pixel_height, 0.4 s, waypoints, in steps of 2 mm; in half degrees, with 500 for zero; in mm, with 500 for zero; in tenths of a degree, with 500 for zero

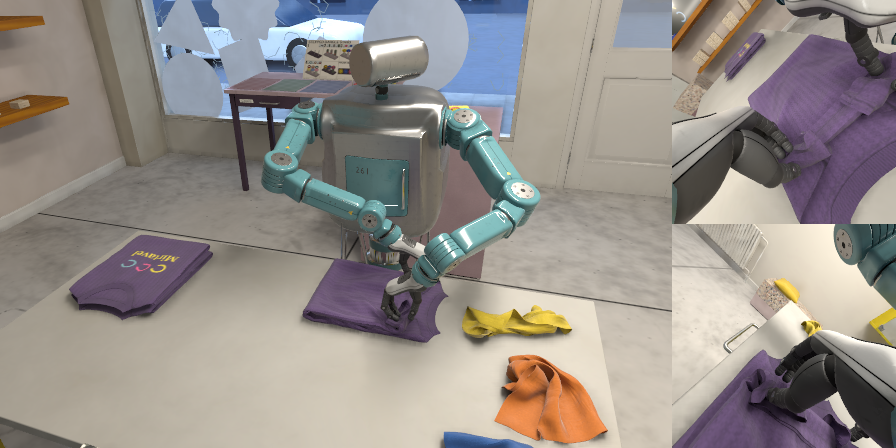R 193 775 1096, 9 100 -2, 94 -10 -31, 21, tips 15 29 124, 21 65 125, 4 64 125. L 137 774 938, 8 100 -3, 94 -9 -33, 18, tips 15 -30 124, 21 -63 125, 4 -63 125. Base. Camera 1618, -2 48 88, 100 4 0

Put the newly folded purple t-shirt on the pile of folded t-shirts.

R418277422498498495509t500494500i500505500m500506500 L405314422498500496510t500506500i500493500m500493500 B500500500
